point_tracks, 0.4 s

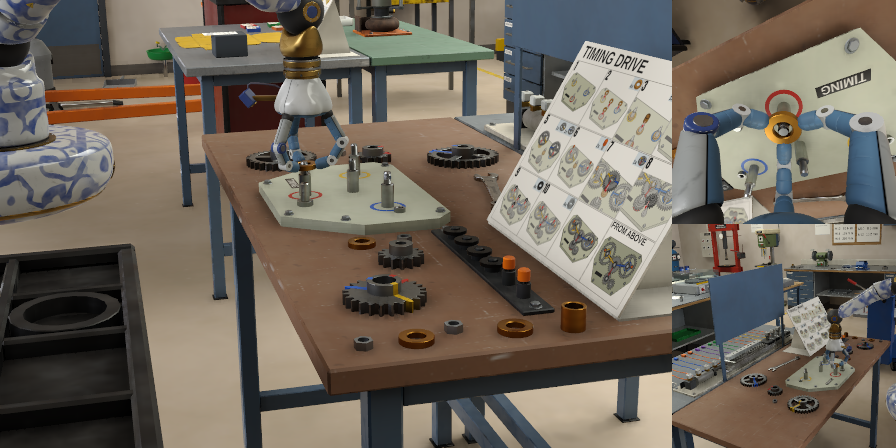R -50 -89 1707, 2 96 28, 62 -23 75, 34, tips 0 -27 132, 22 13 132, -21 12 132. Base. Camera 452, -3 -96 -28
0: (302.0, 93.8, 1.674)
1: (293.3, 170.9, 1.687)
2: (314.9, 164.5, 1.728)
3: (0.000, -0.027, 0.132)
4: (0.022, 0.013, 0.132)
5: (-0.021, 0.012, 0.132)
base: (0.000, 0.000, 0.000)

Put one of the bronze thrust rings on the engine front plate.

0: (302.9, 114.8, 1.684)
1: (297.4, 190.4, 1.703)
2: (313.0, 185.4, 1.732)
3: (0.000, -0.020, 0.129)
4: (0.013, 0.007, 0.127)
5: (-0.013, 0.008, 0.128)
